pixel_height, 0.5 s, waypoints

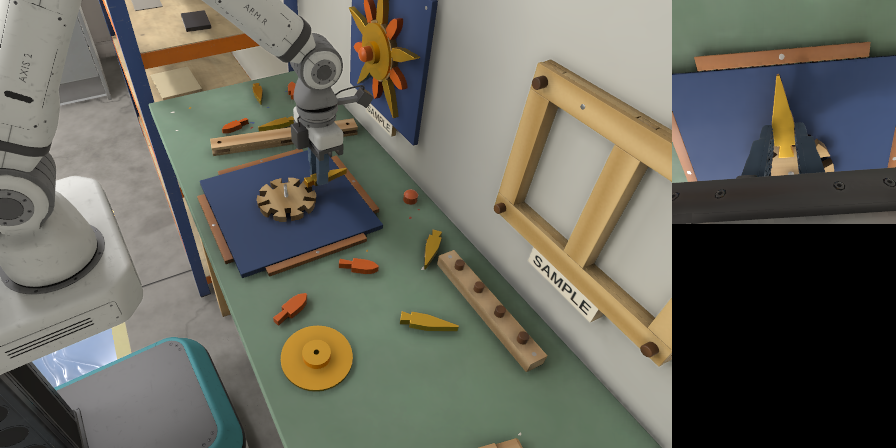R -33 587 730, 0 100 -1, 44 -1 -90, 21. Camera 639, 0 70 71, 100 0 0

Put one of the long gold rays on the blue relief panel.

R319177044500500500479
